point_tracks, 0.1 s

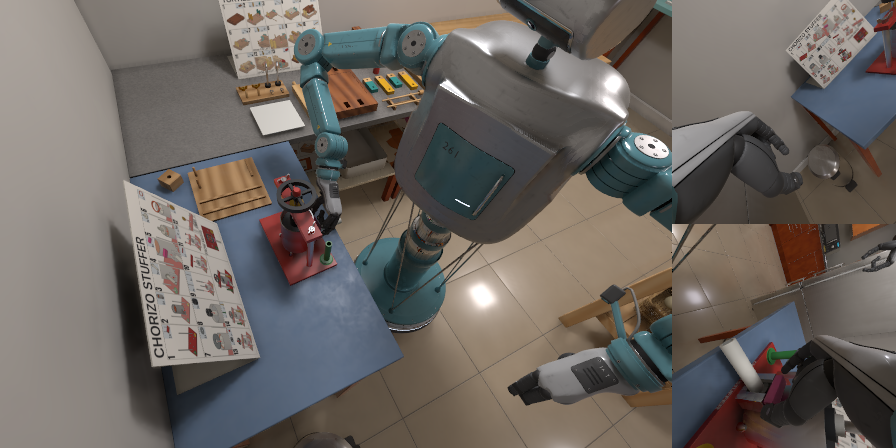R -54 -1 915, -52 65 56, 47 76 -45, 36, tips 15 12 124, 15 81 125, 6 44 74. L 312 261 513, -10 56 83, 94 -23 27, 19, tips 15 -23 124, 16 -70 125, 6 -44 74. Base. Camera 840, 10 -55 -83
0: (338.3, 193.6, 0.848)
1: (312.4, 215.3, 0.927)
2: (320.9, 229.8, 0.902)
3: (0.015, 0.012, 0.124)
4: (0.015, 0.081, 0.125)
5: (0.006, 0.044, 0.074)
10: (581.0, 370.6, 0.414)
11: (535.3, 378.7, 0.518)
12: (516.9, 387.4, 0.508)
13: (0.015, -0.023, 0.124)
14: (0.016, -0.070, 0.125)
15: (0.006, -0.044, 0.074)
base: (0.000, 0.000, 0.000)

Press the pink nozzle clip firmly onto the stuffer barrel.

0: (338.9, 194.7, 0.846)
1: (312.9, 216.5, 0.925)
2: (321.4, 230.9, 0.901)
3: (0.015, 0.013, 0.124)
4: (0.015, 0.082, 0.125)
5: (0.006, 0.044, 0.073)
10: (580.9, 370.6, 0.414)
11: (535.2, 378.8, 0.518)
12: (517.0, 387.5, 0.508)
